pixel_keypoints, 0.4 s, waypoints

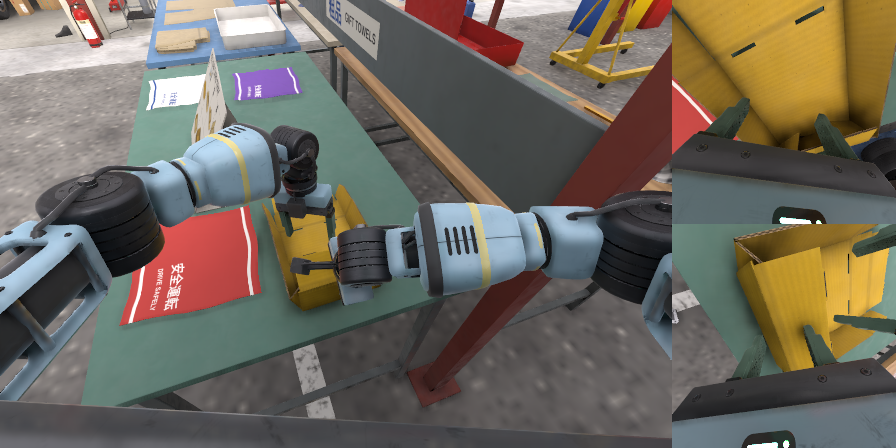R 11 104 605, -13 28 95, -24 -94 24, 54. L -58 21 683, 9 77 63, 95 12 -28, 92. Base. Camera 1395, 0 -67 -75

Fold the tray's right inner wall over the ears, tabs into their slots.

R516564504509601504501552502 L465452507494526500450513505 B500500500
